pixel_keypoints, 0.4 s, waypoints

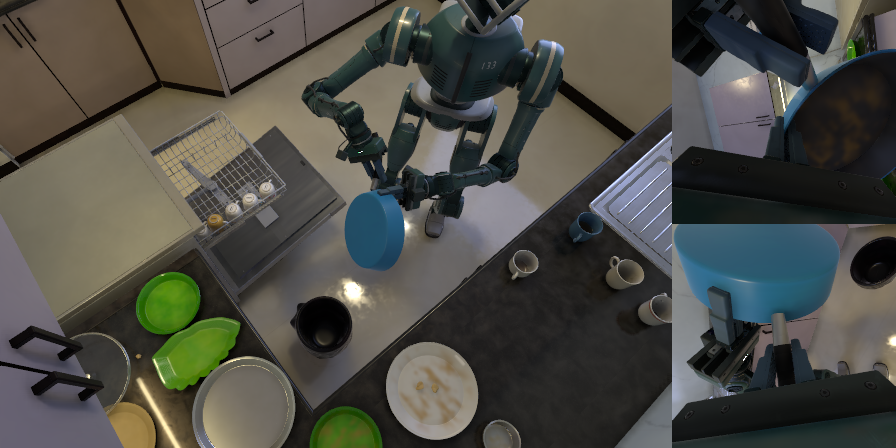R 127 -134 1292, 42 79 45, -75 2 66, 21. L 129 -81 1219, -91 19 -38, -5 85 53, 3. Base. Camera 2158, 0 -43 -90

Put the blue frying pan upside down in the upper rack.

R526377500544430505539431495 L581445500545458497545451501 B482465499
